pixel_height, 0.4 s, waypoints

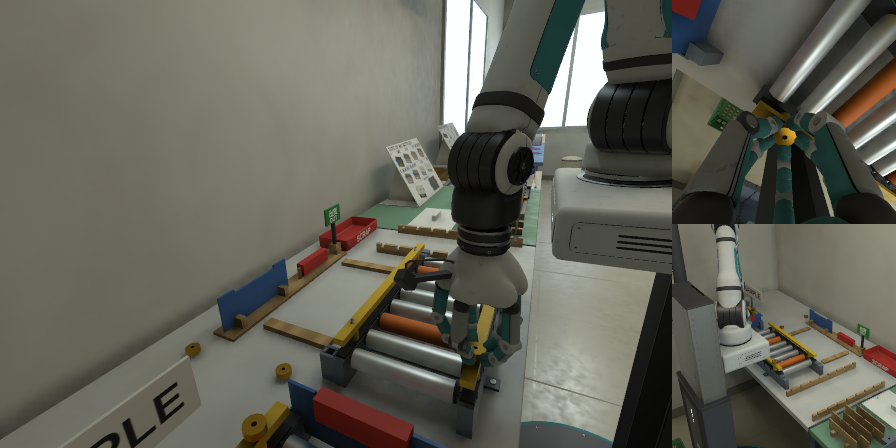R 167 317 377, 0 100 0, 73 0 68, 21, tips 0 -17 147, 18 -6 146, 12 15 147, -11 15 147, -18 -6 146. Base. Camera 421, -2 31 95, 100 8 0

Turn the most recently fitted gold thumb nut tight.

R474346105500499500502t500499500i501500500m500501500r500501500l499500500
